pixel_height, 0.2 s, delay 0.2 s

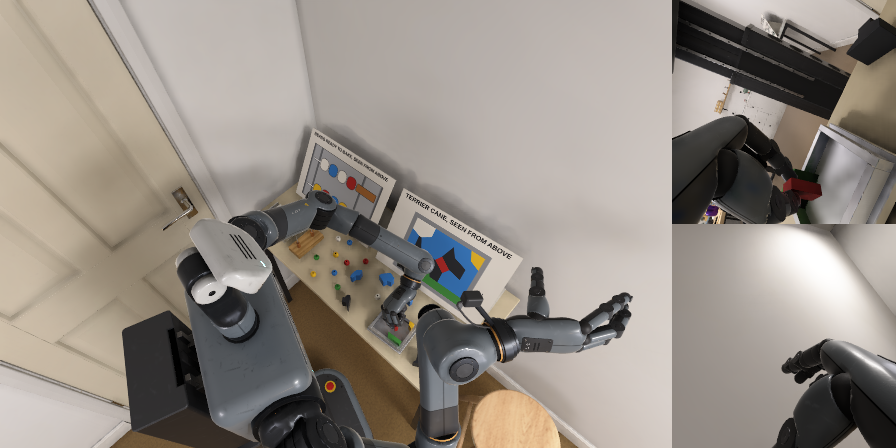R 324 576 264, 64 13 76, 76 -23 -60, 96, tips 17 -13 122, 29 106 123, 6 107 125, -18 107 121. L 83 1184 447, 9 85 -51, 83 22 52, 0, tips 17 -34 123, 24 -56 124, 6 -45 63, -14 -43 56. Base. Camera 1249, -7 81 58, 100 9 0

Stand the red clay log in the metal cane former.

R576288674 L395325055500500500500t502490497i499510496m500500500r500500500
